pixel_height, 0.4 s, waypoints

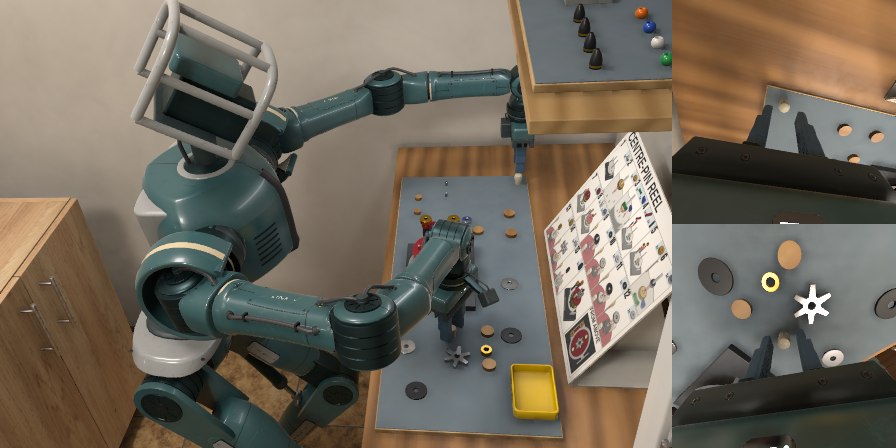R 111 940 891, 0 100 0, -62 0 -79, 33. L 329 907 1364, 0 100 -1, -13 -1 -99, 33. Base. Camera 976, -7 60 79, 99 11 0

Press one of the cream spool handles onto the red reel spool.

R451328034500500500476 L518162069500499501500 B500500500
